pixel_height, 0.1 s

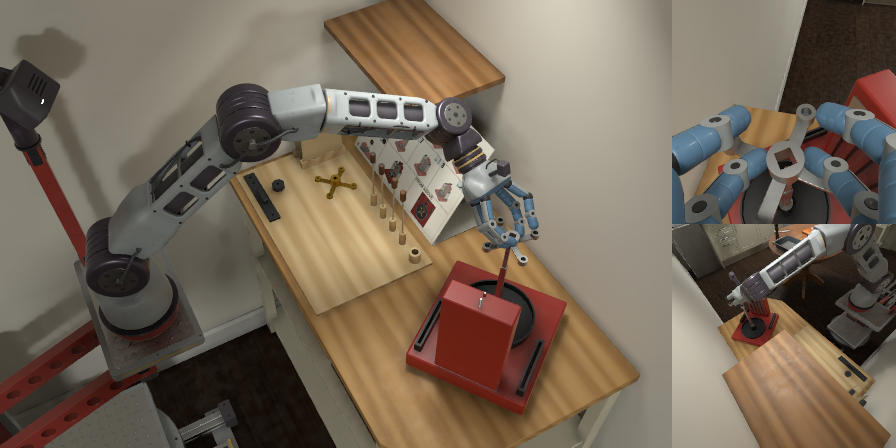R 293 1068 860, 51 58 -64, -77 -2 -63, 43, tips 18 -30 146, 18 30 147, -18 20 150, -18 -18 150. Base. Camera 1421, -4 77 64, 100 5 0

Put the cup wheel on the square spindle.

R513237336500500500501t500499501i500500500m500487496r500514496 B500500500
